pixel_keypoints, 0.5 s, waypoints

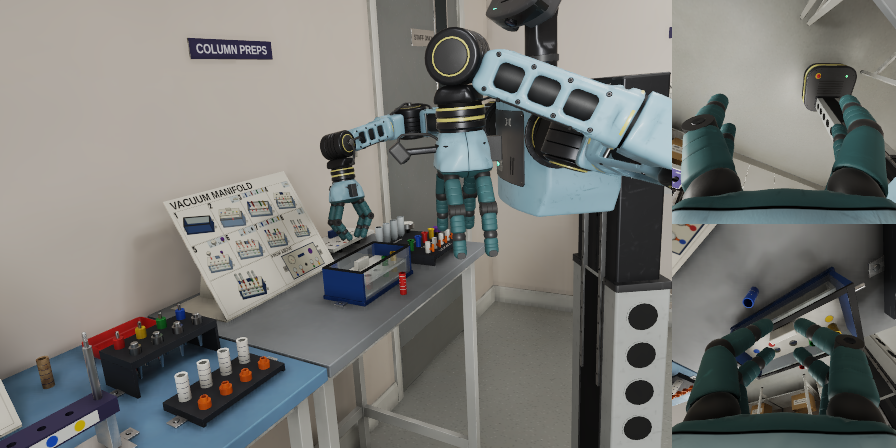R 42 24 1287, 17 98 8, 91 -19 37, 21, tips 19 -19 131, 19 19 131, -19 19 131, -19 -19 131. L 169 12 678, 9 97 23, 4 -24 97, 112, tips 19 66 131, 19 -66 131, -19 -66 131, -19 66 131. Base. Camera 451, -9 -97 -23

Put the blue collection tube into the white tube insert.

R486470517484542515502537518t500500500i500500500m500500500r500500500 L622375500 B500500500
